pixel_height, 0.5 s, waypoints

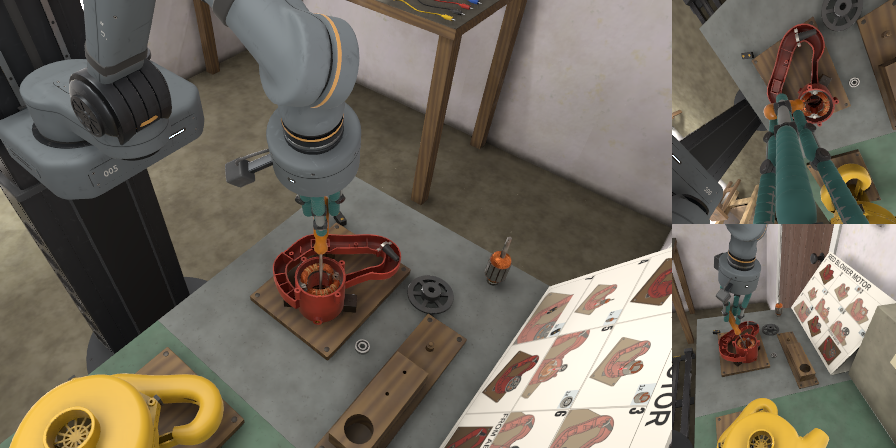R -13 505 489, 3 95 30, 88 12 -46, 26. Camera 670, 1 73 68, 100 -2 0

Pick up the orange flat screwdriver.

R320219157498500500520
